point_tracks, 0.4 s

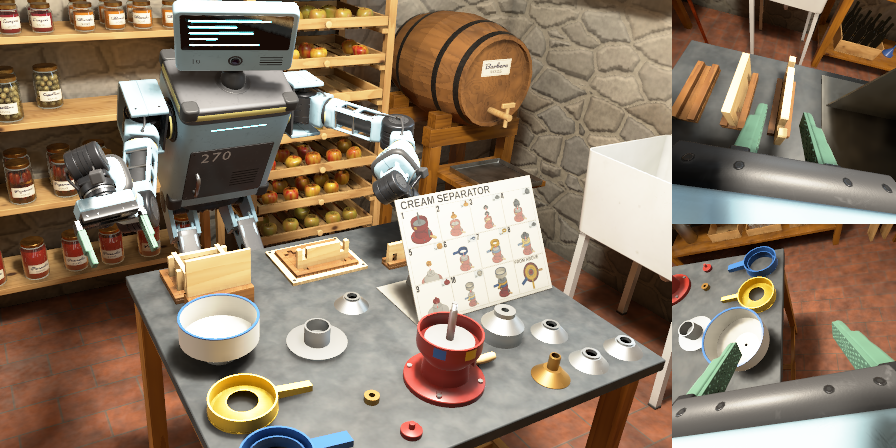R -416 55 1299, 44 87 -24, -79 24 -57, 110. L 279 -8 1824, 67 41 62, 46 42 -78, 40. Base. Camera 892, 5 -90 -44
0: (101.3, 198.7, 1.327)
1: (154.0, 242.6, 1.336)
2: (89.9, 260.3, 1.262)
10: (410.0, 201.3, 1.749)
11: (442.6, 224.5, 1.800)
12: (429.8, 215.5, 1.847)
base: (0.000, 0.000, 0.000)

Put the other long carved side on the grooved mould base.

0: (101.1, 198.2, 1.327)
1: (153.9, 242.1, 1.335)
2: (89.7, 259.7, 1.262)
10: (411.9, 202.1, 1.751)
11: (444.2, 225.1, 1.803)
12: (431.1, 216.1, 1.849)
